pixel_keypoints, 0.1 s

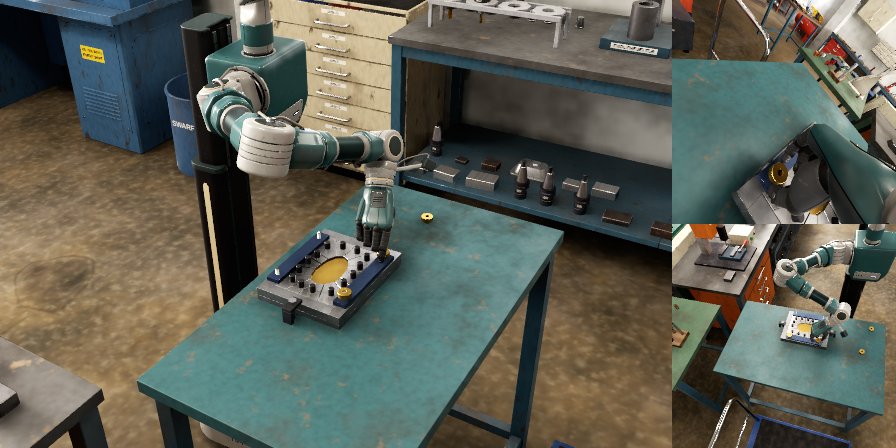R 100 57 1650, 1 84 54, -14 54 -83, 19, tips 15 23 124, 15 71 125, 7 43 74, -10 40 66, -21 39 60. Base. Camera 993, -3 -85 -53

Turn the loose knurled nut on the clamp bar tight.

R546467500541529501550546499t499500500i500500500m499500499r500500500l500500500 B500500500
